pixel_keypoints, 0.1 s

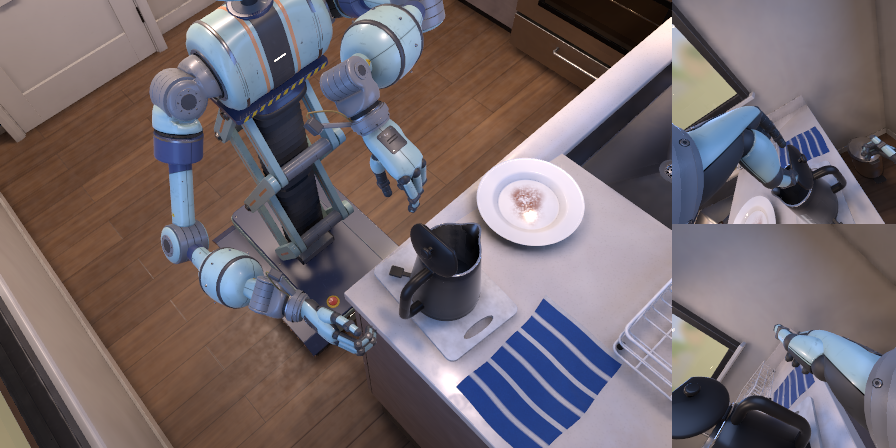R 68 172 1145, 96 -27 6, 26 83 -49, 0, tips 64 95 80, 23 81 105, 5 84 111, -13 78 105. L 108 -44 999, 17 61 77, -69 -49 54, 25, tips 15 -19 125, 15 -74 126, 7 -43 74, -10 -40 66. Camera 1254, -9 -50 -86

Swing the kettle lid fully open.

R472658498529625498532639498t500500500i500500500m500500500r500500500 L557383500551449501573469498t500500500i500500500m500500499r500500500
